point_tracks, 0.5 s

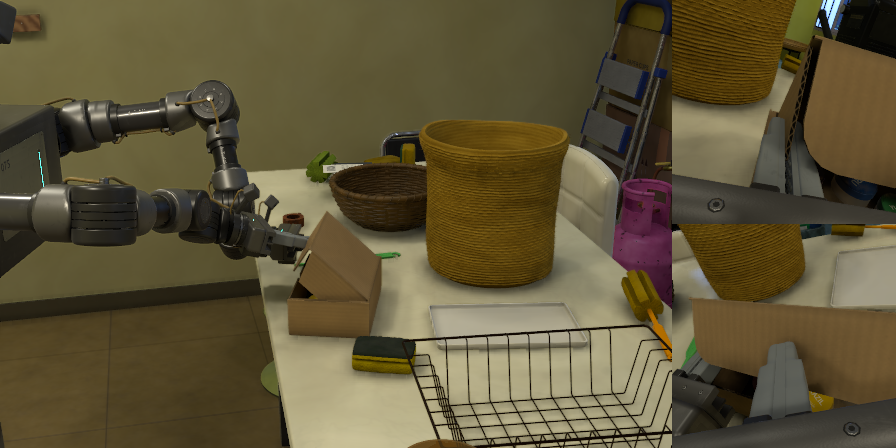R -72 35 1824, 89 19 41, 34 31 -89, 0. L -9 43 1944, 99 5 -10, -11 31 -95, 2. Base. Camera 800, -2 -94 -34
0: (242.0, 229.2, 1.775)
1: (297.1, 239.1, 1.833)
2: (300.2, 242.4, 1.815)
10: (274.6, 240.4, 1.957)
11: (330.2, 245.1, 1.934)
12: (331.5, 241.6, 1.955)
base: (0.000, 0.000, 0.000)

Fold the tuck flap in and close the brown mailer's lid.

0: (245.7, 192.6, 1.745)
1: (297.3, 212.2, 1.809)
2: (300.8, 215.2, 1.792)
10: (274.7, 240.0, 1.957)
11: (330.4, 245.8, 1.936)
12: (331.5, 242.6, 1.956)
